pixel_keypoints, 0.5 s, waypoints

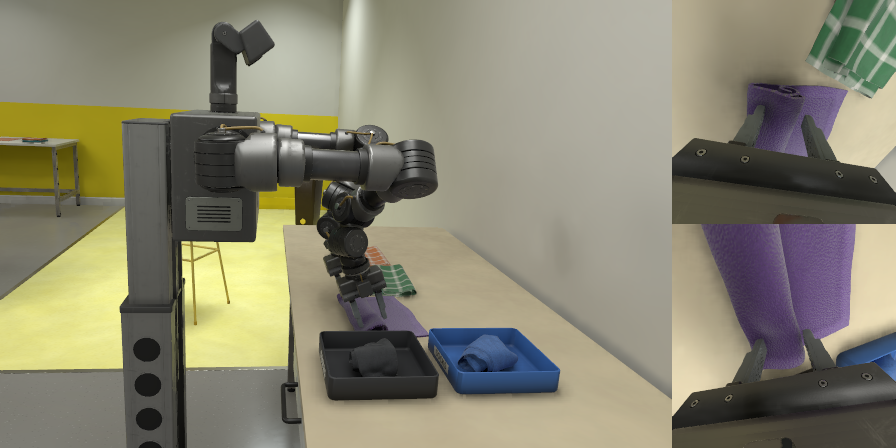R 89 234 1363, 29 92 27, 94 -33 12, 52. L 53 189 1554, 29 91 28, 93 -34 12, 52. Base. Camera 1385, 5 -97 -22

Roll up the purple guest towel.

R522581502525650503547638502 L507547502528598502510608503
